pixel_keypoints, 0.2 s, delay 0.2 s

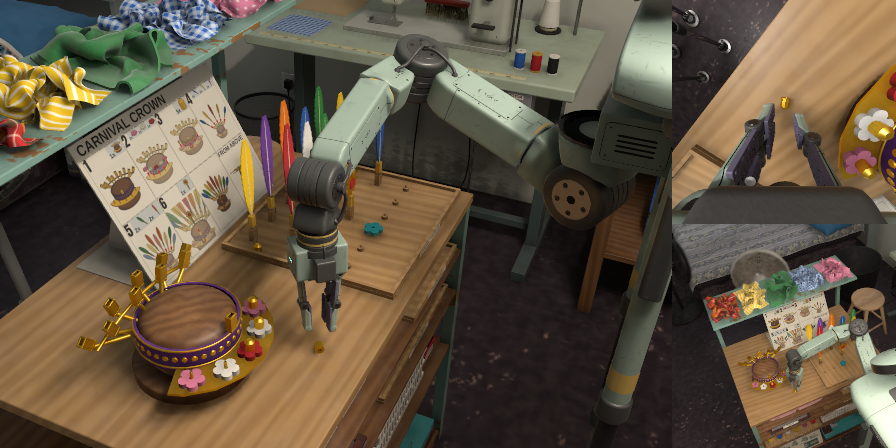R -29 151 1240, 0 86 51, -95 16 -28, 24. Base. Camera 874, 1 -83 -56

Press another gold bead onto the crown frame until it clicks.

R479549499494638497467643501 B500500500
